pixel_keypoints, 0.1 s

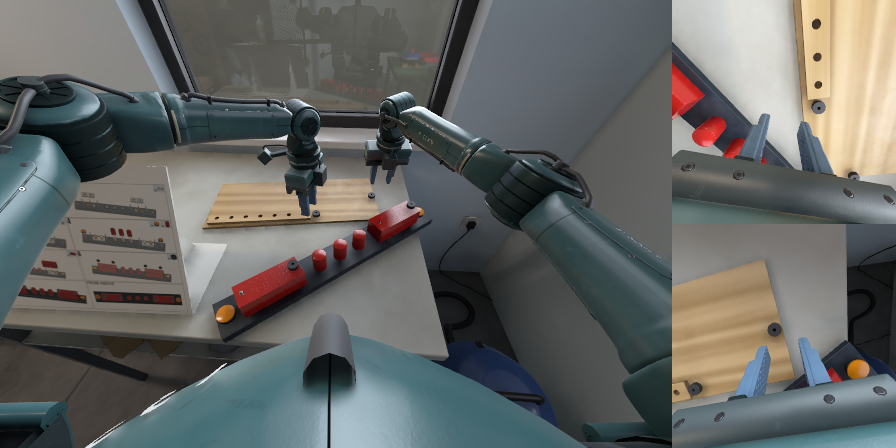R 131 -132 660, -1 54 84, 100 -3 3, 36. L -68 -47 565, -1 70 72, 29 -68 67, 35. Base. Head -1 46. Camera 474, 0 -70 -72

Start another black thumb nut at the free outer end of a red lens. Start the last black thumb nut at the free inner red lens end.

R548393548530442533546435552 L473407583477455571476476573 B500500500
